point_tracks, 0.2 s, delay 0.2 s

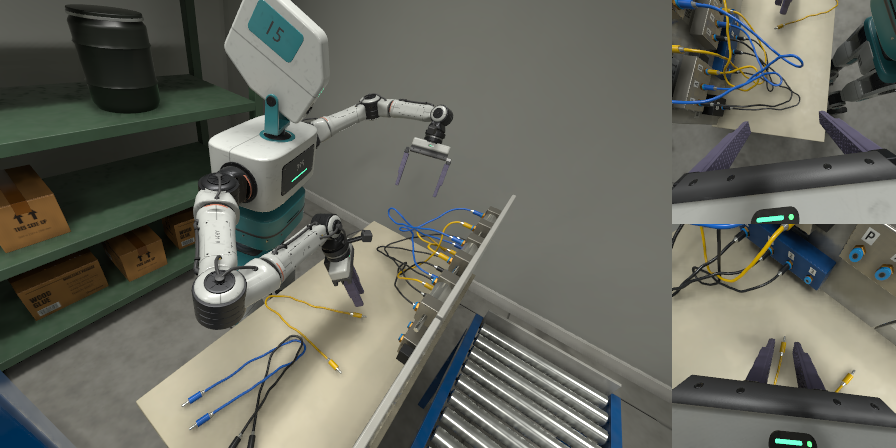R 65 207 879, 34 78 52, -10 59 -80, 34. L 292 -131 1115, -28 93 22, -91 -33 23, 128. Base. Camera 764, 14 -80 -59
0: (343.9, 265.6, 0.816)
1: (358.1, 288.1, 0.900)
2: (357.3, 302.7, 0.857)
10: (426.8, 154.3, 1.088)
11: (395.7, 180.7, 1.132)
12: (435.5, 193.1, 1.098)
base: (0.000, 0.000, 0.000)

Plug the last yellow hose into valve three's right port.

0: (344.5, 267.4, 0.819)
1: (359.0, 289.6, 0.903)
2: (358.3, 304.3, 0.859)
10: (426.9, 154.1, 1.088)
11: (395.8, 180.5, 1.132)
12: (435.6, 192.9, 1.097)
